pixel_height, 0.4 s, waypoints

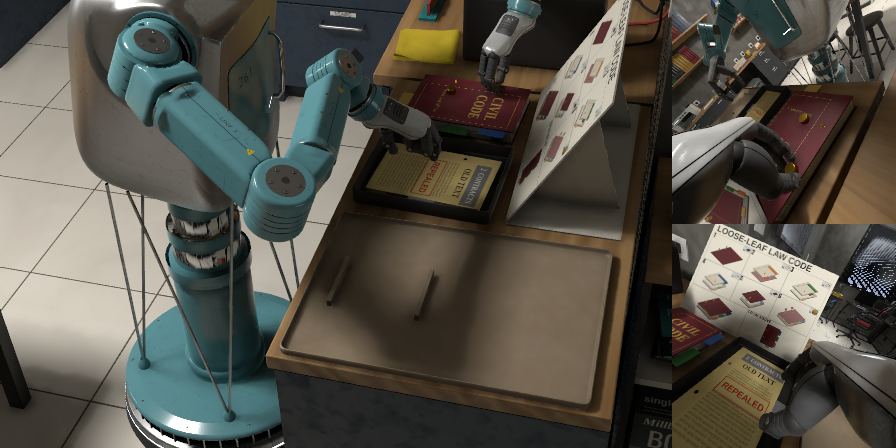R 75 1040 1470, 12 94 31, 93 0 -36, 37, tips 15 11 124, 15 82 126, 6 43 74. L 256 1098 1776, 0 100 1, 62 0 79, 15, tips 17 -32 124, 24 -62 125, 6 -62 125. Base. Camera 1143, -3 63 78, 100 5 0

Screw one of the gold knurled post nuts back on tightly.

R412151103500500500499t500500500i500501500m500500500 L496080045499415499494t499494499i499502499m500502499 B500500500
